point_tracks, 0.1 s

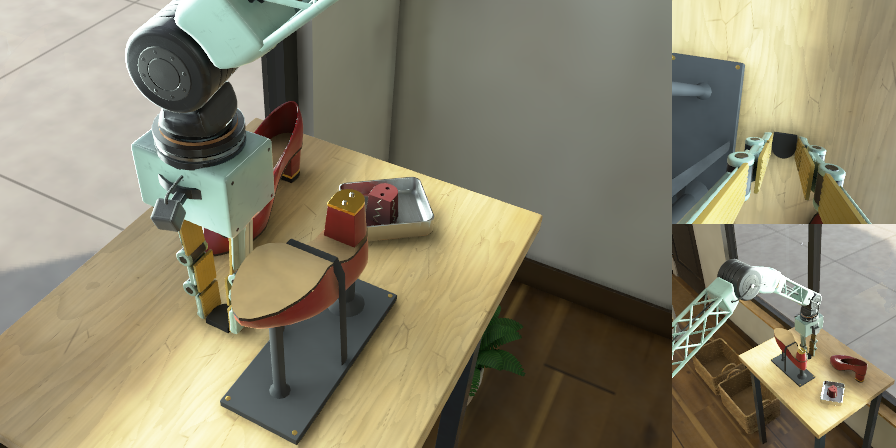R -136 97 889, -1 75 67, -87 -33 36, 34. Camera 1493, 1 -75 -67
0: (212.5, 229.4, 0.810)
1: (241.2, 311.4, 0.880)
2: (204.6, 294.8, 0.899)

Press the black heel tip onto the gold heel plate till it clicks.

0: (212.4, 229.2, 0.809)
1: (229.4, 305.9, 0.886)
2: (215.9, 299.8, 0.893)
